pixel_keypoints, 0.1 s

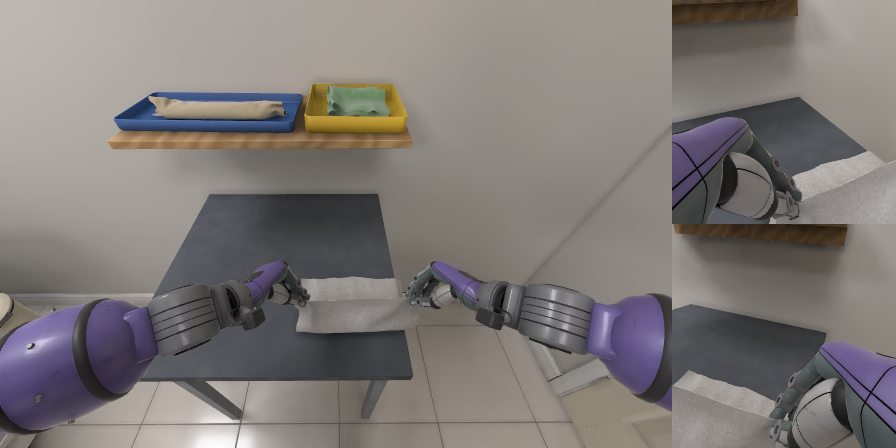R 154 146 508, -50 58 64, -8 -77 63, 0, tips 17 44 123, 22 54 125, 4 49 125, -12 47 122. L -69 146 507, 50 58 64, -7 77 -64, 0, tips 16 -42 126, 23 -51 126, 4 -49 126, -13 -47 122. Base. Head 0 45. Camera 561, 0 -71 -70

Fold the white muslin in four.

R621551547576607526574595528t501517492i499490496m500495497 L426551549464608527466594530t502472488i496518492m500507495r500500500 B500500500
